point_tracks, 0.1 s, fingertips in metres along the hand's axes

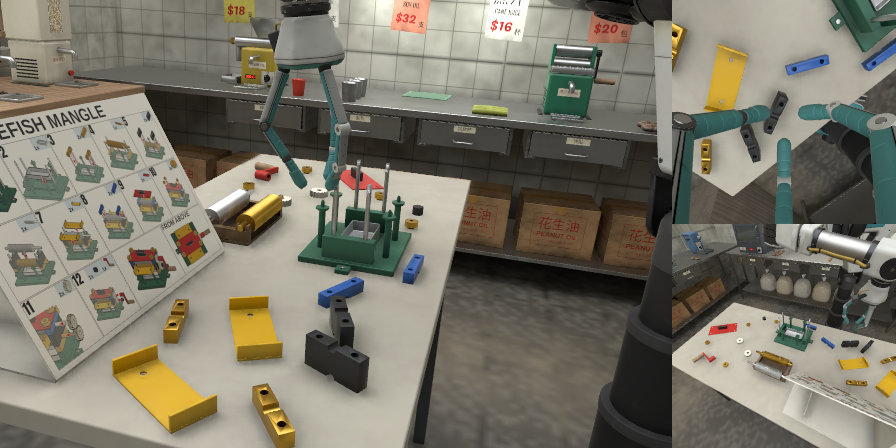R -21 -60 781, 7 93 36, 100 -9 3, 34, tips 0 -23 200, 20 12 199, -20 12 199. Base. Camera 413, 6 -94 -34
0: (311.1, 84.4, 0.738)
1: (298.5, 178.8, 0.780)
2: (339.3, 175.2, 0.782)
3 thumb: (0.000, -0.023, 0.200)
4 index: (0.020, 0.012, 0.199)
5 middle: (-0.020, 0.012, 0.199)
base: (0.000, 0.000, 0.000)

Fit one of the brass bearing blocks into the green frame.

0: (305.9, 78.9, 0.734)
1: (287.0, 174.5, 0.776)
2: (339.9, 170.2, 0.778)
3 thumb: (0.000, -0.032, 0.200)
4 index: (0.028, 0.016, 0.199)
5 middle: (-0.028, 0.016, 0.199)
